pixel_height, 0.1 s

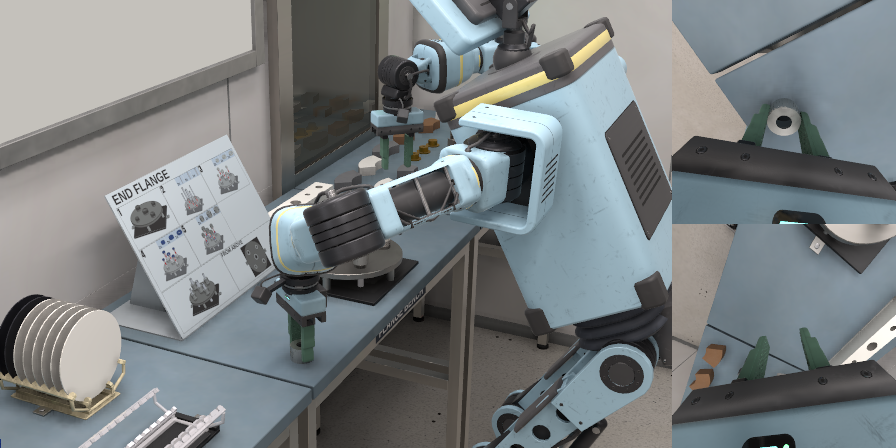R 134 742 2216, 0 100 -1, -95 -1 -31, 44. L -66 887 1607, 0 100 0, -45 0 89, 40. Base. Camera 908, 0 37 93, 100 1 0

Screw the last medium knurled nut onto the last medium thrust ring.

R395162166 L302337040500481500491 B500500500
